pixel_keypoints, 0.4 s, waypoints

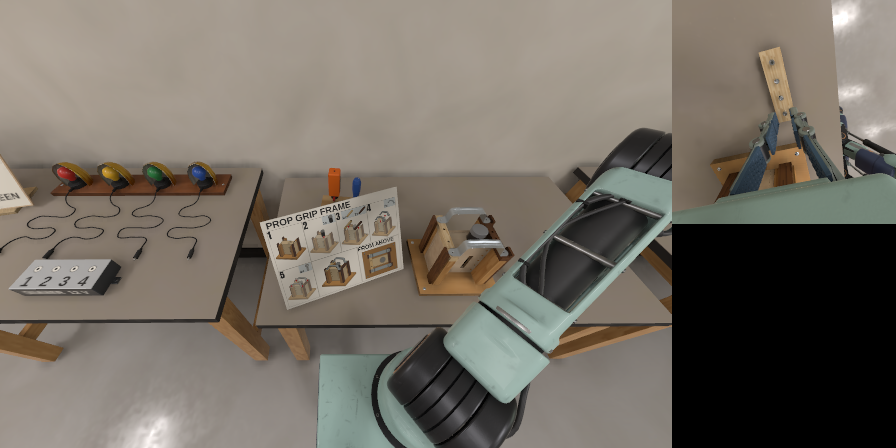R 622 177 756, 0 64 76, 3 76 -64, 22. Base. Head 0 50. Camera 1501, 0 -64 -77

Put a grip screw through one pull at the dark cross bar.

R714560533685580528692597529
